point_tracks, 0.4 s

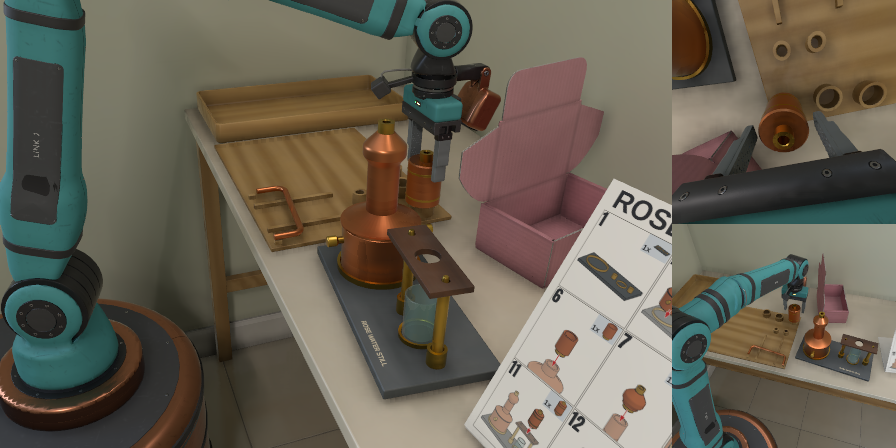R 148 -99 1055, -2 87 49, -36 -46 81, 74. Camera 531, 2 -87 -49
0: (431.5, 92.4, 0.996)
1: (438.8, 174.4, 1.017)
2: (411.8, 152.3, 1.093)

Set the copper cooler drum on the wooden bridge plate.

0: (431.0, 96.8, 0.999)
1: (432.3, 173.4, 1.036)
2: (416.9, 160.6, 1.080)
